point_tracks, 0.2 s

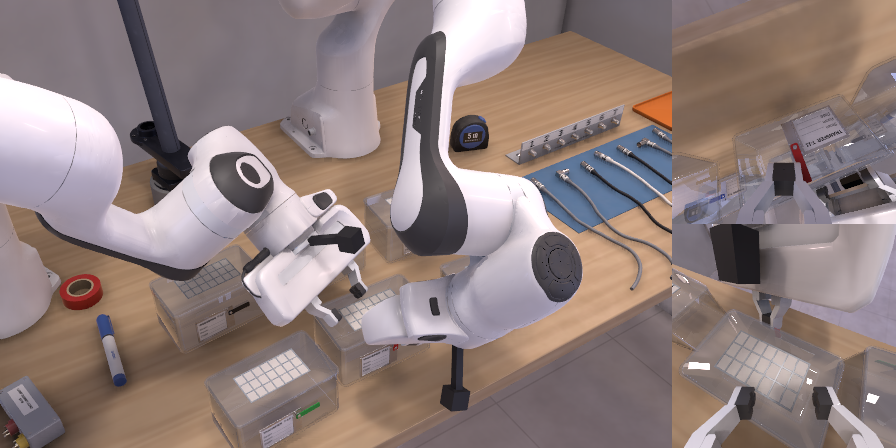R 12 105 971, 64 77 6, -56 52 -65, 50. L 103 152 956, -44 39 81, -89 -5 -46, 0. Camera 775, -2 -79 -62
0: (286.6, 233.0, 0.964)
1: (357.5, 285.8, 0.993)
2: (329.0, 316.1, 0.948)
10: (464.6, 310.2, 0.859)
11: (405.7, 336.7, 0.952)
12: (418.2, 336.4, 0.961)

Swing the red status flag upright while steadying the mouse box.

0: (286.4, 235.1, 0.965)
1: (356.8, 288.0, 0.995)
2: (328.2, 318.3, 0.950)
10: (463.1, 310.2, 0.859)
11: (404.2, 336.6, 0.951)
12: (416.7, 336.3, 0.960)
